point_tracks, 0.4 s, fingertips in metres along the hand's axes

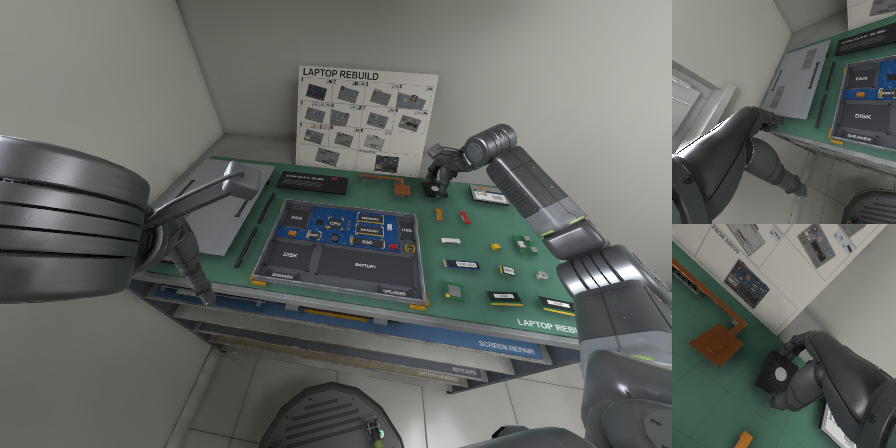R 303 -112 688, -2 67 74, 0 -74 67, 60, tips 15 8 125, 23 83 126, 6 83 126, -9 40 60, -21 40 54. L -202 60 325, -3 66 75, 59 61 -52, 96, tips 15 12 123, 21 -106 124, 4 -106 125, -13 -107 122, -28 -104 102. Base. Head -11 41. Camera 458, 2 -67 -74
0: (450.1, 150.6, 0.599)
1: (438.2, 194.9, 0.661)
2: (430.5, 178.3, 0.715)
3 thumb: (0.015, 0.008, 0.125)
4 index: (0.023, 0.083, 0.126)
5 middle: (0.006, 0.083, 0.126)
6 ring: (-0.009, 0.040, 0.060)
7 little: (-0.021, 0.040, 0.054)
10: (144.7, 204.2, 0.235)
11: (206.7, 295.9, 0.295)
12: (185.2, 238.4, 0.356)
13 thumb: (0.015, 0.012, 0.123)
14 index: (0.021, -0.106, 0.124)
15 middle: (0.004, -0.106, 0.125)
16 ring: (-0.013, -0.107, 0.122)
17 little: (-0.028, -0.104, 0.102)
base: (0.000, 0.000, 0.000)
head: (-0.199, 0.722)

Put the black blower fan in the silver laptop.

0: (449.0, 143.3, 0.579)
1: (436.2, 188.0, 0.646)
2: (429.8, 174.4, 0.690)
3 thumb: (0.015, 0.017, 0.125)
4 index: (0.023, 0.078, 0.125)
5 middle: (0.006, 0.078, 0.125)
6 ring: (-0.009, 0.041, 0.057)
7 little: (-0.021, 0.041, 0.051)
